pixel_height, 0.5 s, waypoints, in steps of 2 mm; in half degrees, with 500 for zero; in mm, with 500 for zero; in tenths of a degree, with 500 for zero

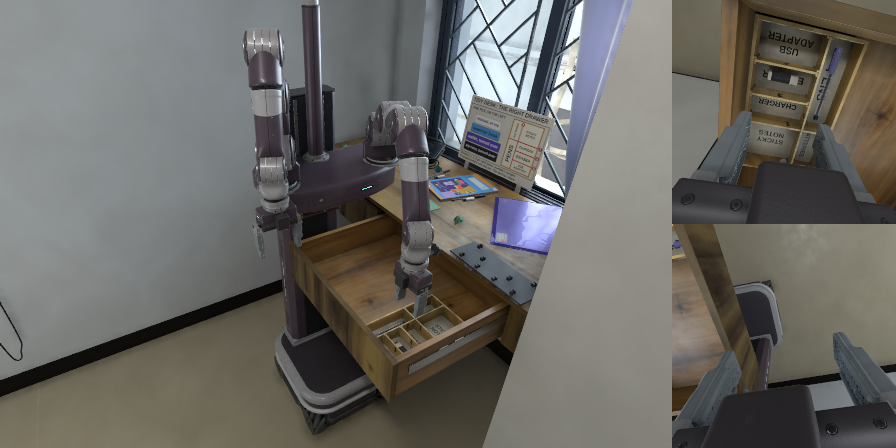R -154 632 886, 0 100 -1, -87 0 -50, 94. L 193 768 813, 0 100 0, -52 0 85, 63. Base. Camera 1696, 0 54 84, 100 1 0

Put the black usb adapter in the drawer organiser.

R279245532500500500500 L420265479501458500528 B500500500
